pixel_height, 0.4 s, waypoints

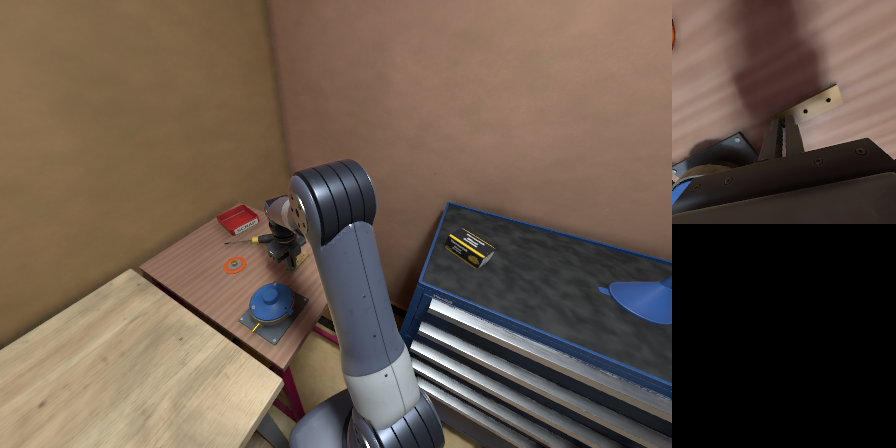R -145 589 501, 0 100 2, 66 -1 75, 8. Base. Camera 612, 0 64 77, 100 0 0

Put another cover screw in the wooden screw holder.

R290264023500500500514
